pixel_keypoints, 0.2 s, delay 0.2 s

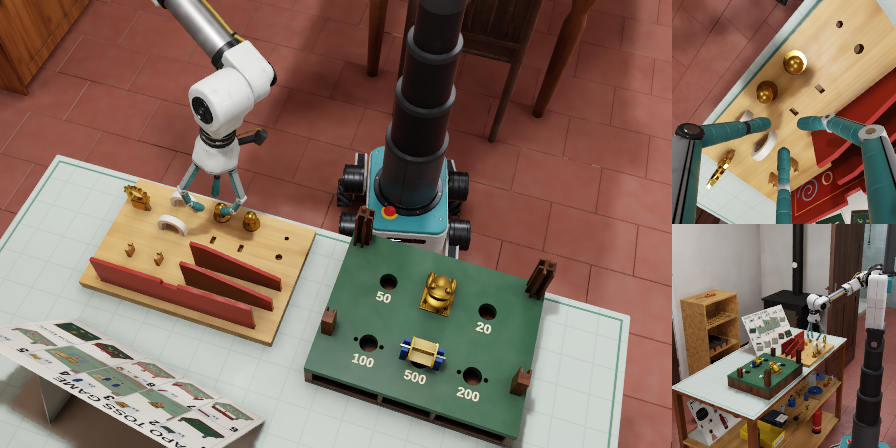R -234 -40 1324, -18 53 83, -6 84 -55, 34, tips 0 -24 199, 20 12 199, -20 12 199. Base. Camera 1241, 2 -53 -85

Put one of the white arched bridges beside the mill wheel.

R347397537353434535343462539t500500500i500500500m500500500 B500500500
